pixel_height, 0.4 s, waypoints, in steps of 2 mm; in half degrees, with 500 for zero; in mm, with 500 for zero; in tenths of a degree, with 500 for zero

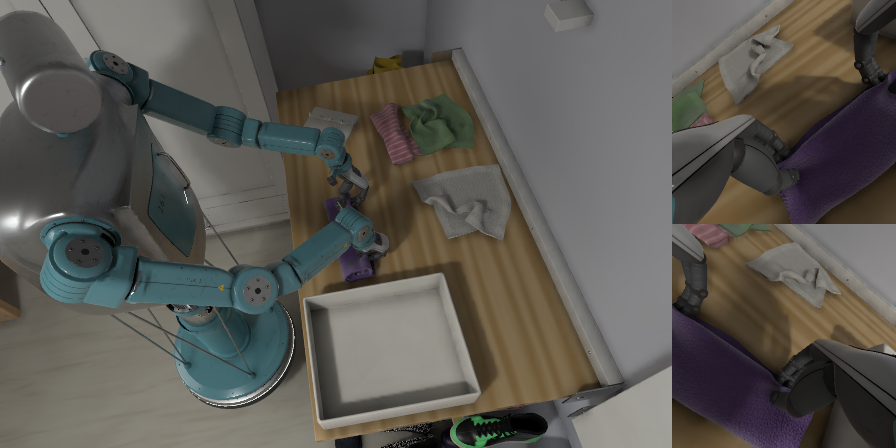R -39 1096 601, -40 91 5, 90 39 17, 8, tips 16 37 123, 21 59 125, 5 61 125. L -79 1097 779, -36 91 -19, -90 -39 -17, 11, tips 16 -35 123, 21 -61 124, 4 -61 125. Base. Camera 1915, -9 84 54, 99 11 0

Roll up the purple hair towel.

R370254404500501499492t500507498i500493498m500497499 L354202404501500499489t500491498i500506499m500502499 B500500500
